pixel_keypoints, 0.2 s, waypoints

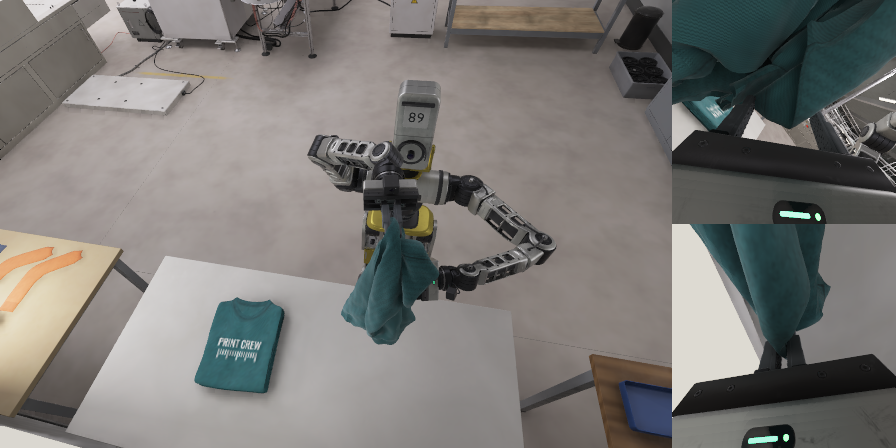R 111 17 662, -3 81 -59, 100 -2 -7, 8. L 158 156 941, -100 3 -5, -3 -99 -10, 77. Base. Camera 1391, -6 -59 -81

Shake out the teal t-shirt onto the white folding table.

R552443500550512499562511500 L597580500553557500555608500 B500500500
